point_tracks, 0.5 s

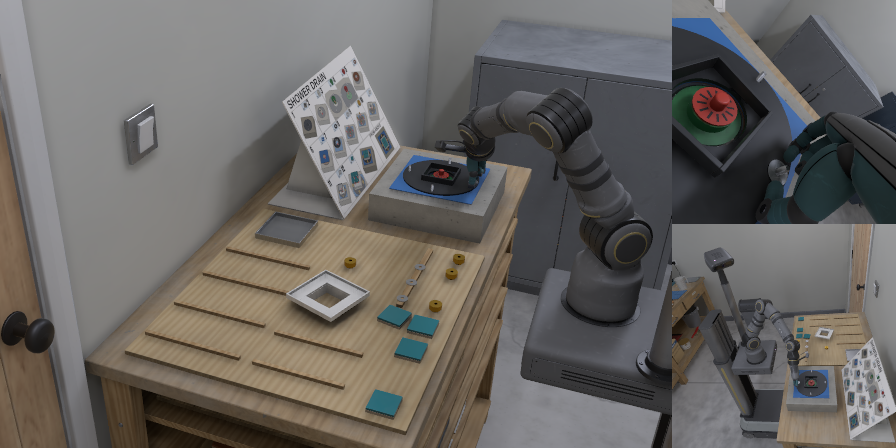R 317 -93 1906, -1 86 51, 37 -47 80, 13, tips 14 21 90, 14 56 91, 5 37 60. Base. Camera 947, 2 -86 -50
0: (478.7, 134.5, 1.846)
1: (471.7, 185.7, 1.893)
2: (475.1, 179.4, 1.920)
3: (0.014, 0.021, 0.090)
4: (0.014, 0.056, 0.091)
5: (0.005, 0.037, 0.060)
base: (0.000, 0.000, 0.000)

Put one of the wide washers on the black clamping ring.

0: (479.4, 129.8, 1.839)
1: (472.2, 181.4, 1.886)
2: (475.9, 174.8, 1.914)
3: (0.014, 0.020, 0.091)
4: (0.014, 0.059, 0.091)
5: (0.005, 0.037, 0.063)
